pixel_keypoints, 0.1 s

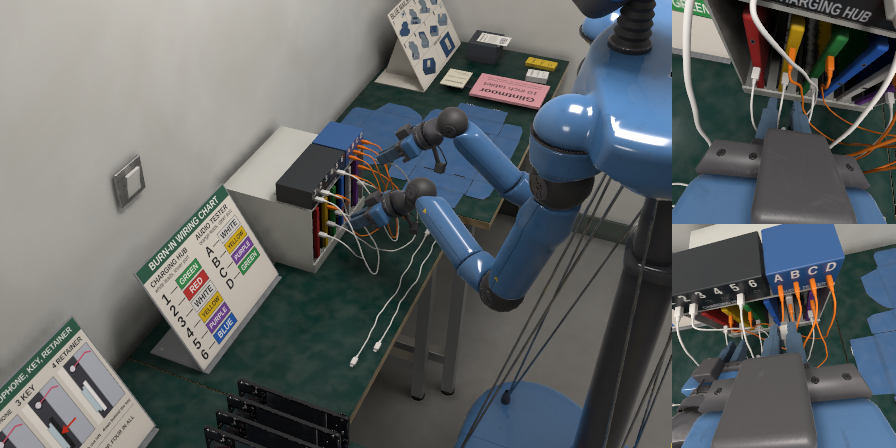R 124 -172 2071, -69 31 65, 42 -56 72, 11. L 47 -6 2058, -69 30 65, 42 -56 71, 20. Base. Camera 1395, -1 -79 -62

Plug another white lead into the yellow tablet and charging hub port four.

R582372500545401502548395498 L571480491538497492532510492
